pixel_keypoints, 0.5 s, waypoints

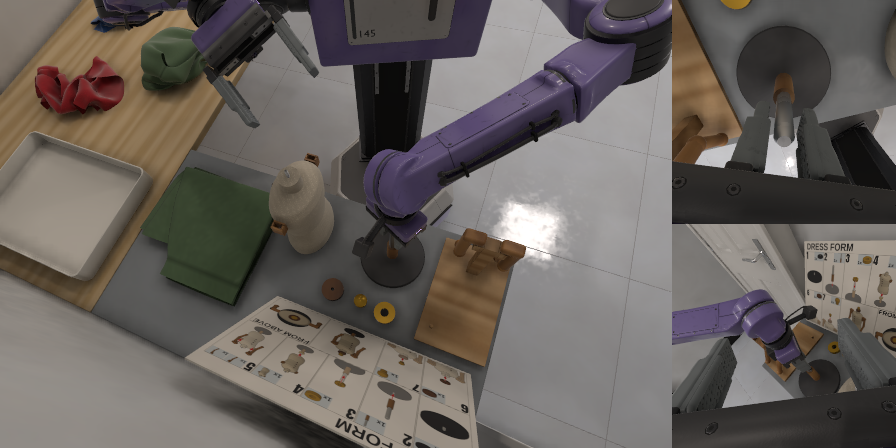R -76 -173 489, 60 80 -2, -78 59 20, 94. L 109 20 698, 12 37 92, -65 -67 36, 27. Base. Camera 1559, -12 -38 -92

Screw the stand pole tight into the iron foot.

R388195500 L559475500545522487569507513 B500500500
